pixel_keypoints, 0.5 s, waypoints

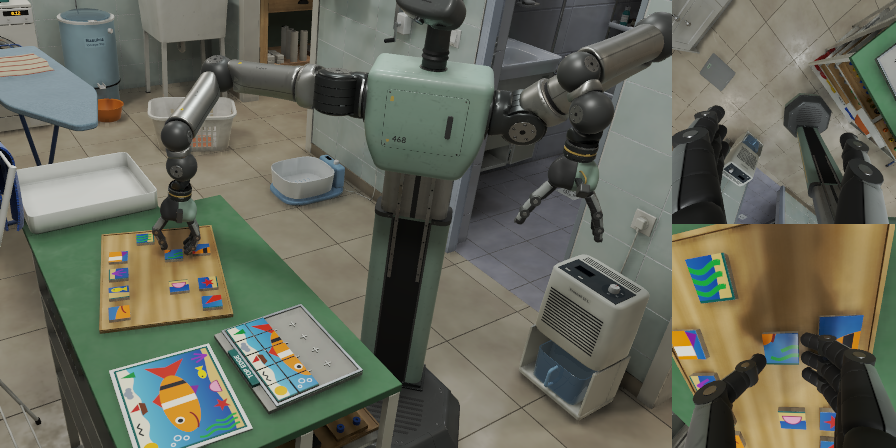R -428 55 1723, -18 86 49, 95 3 30, 40, tips 0 -30 146, 23 28 147, 0 28 147, -23 28 147. L 446 -2 1286, -7 86 51, -98 -16 14, 126, tips 0 76 145, 23 -74 147, 0 -74 147, -23 -74 147. Base. Camera 1003, 7 -86 -51

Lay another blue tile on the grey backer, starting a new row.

R343480506329536505352537505t500500500i500500500m500500500r500500500 L736416500684488500758506500 B500500500
